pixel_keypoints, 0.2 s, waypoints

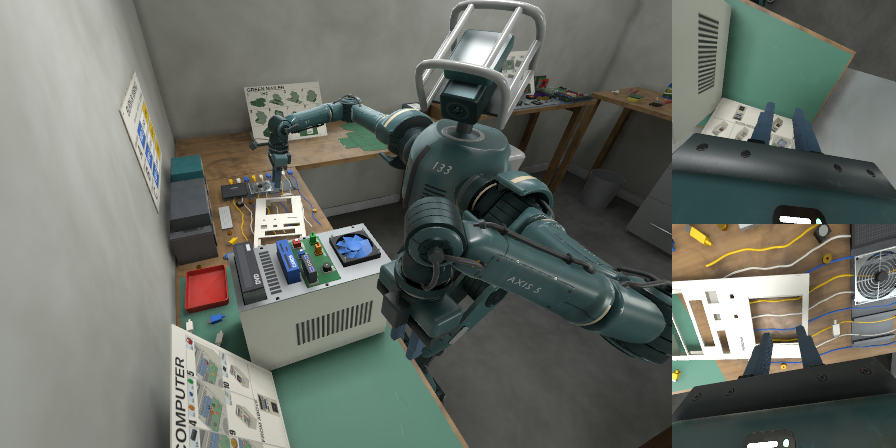R -220 -156 1217, -15 82 55, -33 -57 75, 34. L 104 174 490, -2 79 61, 49 54 -69, 27. Base. Camera 759, 2 -80 -60

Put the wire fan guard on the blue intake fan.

R437388542436437540433428539 L582591500 B500500500
